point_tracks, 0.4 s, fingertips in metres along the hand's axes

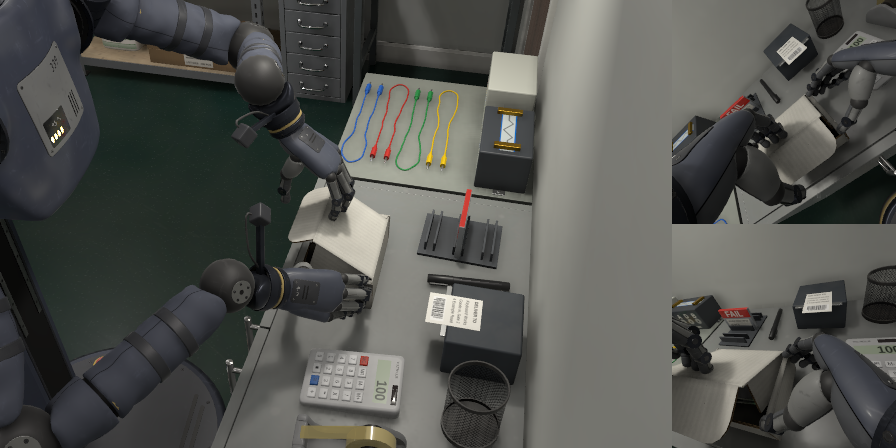R -6 83 1119, 19 -3 98, 96 20 -18, 84, tips 15 -2 124, 21 96 125, 4 97 125, -13 97 122, -27 96 107. L -41 -33 1151, -12 71 69, -95 -29 14, 68, tips 15 -5 125, 21 -88 126, 4 -88 125, -12 -88 122, -27 -88 110. Camera 883, 0 -74 -67
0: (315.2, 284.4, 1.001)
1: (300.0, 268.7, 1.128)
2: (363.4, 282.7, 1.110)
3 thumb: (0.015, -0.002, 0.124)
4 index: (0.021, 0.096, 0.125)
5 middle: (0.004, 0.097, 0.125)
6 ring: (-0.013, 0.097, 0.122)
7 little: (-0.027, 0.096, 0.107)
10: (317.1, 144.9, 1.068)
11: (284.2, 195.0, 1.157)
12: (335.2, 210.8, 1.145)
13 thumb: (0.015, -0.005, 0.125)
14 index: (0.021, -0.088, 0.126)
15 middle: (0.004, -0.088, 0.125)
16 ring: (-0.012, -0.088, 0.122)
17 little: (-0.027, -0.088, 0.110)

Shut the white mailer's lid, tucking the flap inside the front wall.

0: (316.6, 288.6, 1.008)
1: (299.8, 272.9, 1.134)
2: (363.9, 287.8, 1.117)
3 thumb: (0.008, -0.003, 0.123)
4 index: (0.018, 0.099, 0.124)
6 ring: (-0.012, 0.096, 0.122)
7 little: (-0.027, 0.097, 0.106)
10: (330.4, 151.8, 1.070)
11: (298.6, 202.7, 1.158)
12: (343.3, 216.5, 1.148)
13 thumb: (0.015, -0.010, 0.124)
14 index: (0.021, -0.081, 0.126)
15 middle: (0.003, -0.086, 0.125)
16 ring: (-0.012, -0.083, 0.122)
17 little: (-0.028, -0.085, 0.110)
